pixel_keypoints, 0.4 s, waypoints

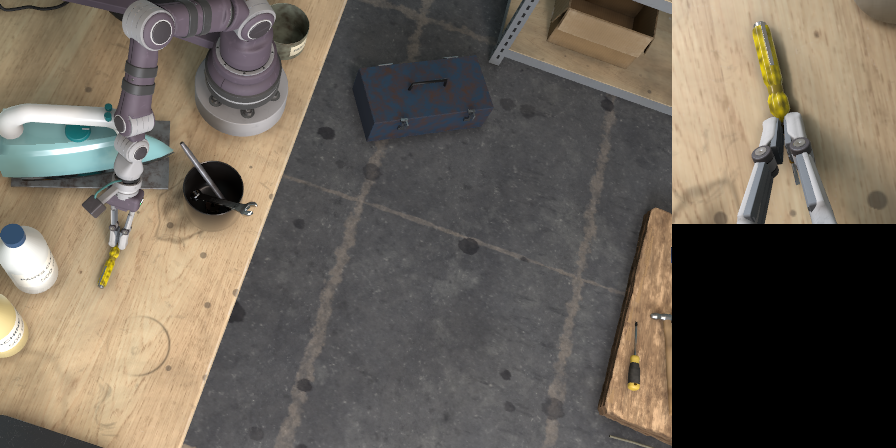R -362 24 1311, -27 76 59, -95 -30 -5, 2. Camera 1282, 16 -38 -91

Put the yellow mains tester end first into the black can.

R312405442306481459294480455
